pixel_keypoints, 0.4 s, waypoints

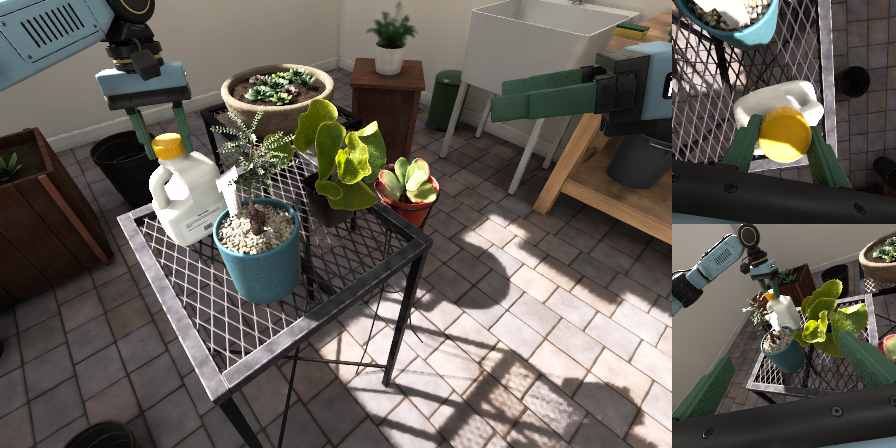R 177 -128 339, -86 -3 51, 46 -44 77, 110. L -273 -125 550, 6 83 56, -94 24 -24, 46. Camera 503, 0 -71 -70

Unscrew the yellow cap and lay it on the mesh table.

R834274498668327498677297499 L306292521314407526349402509
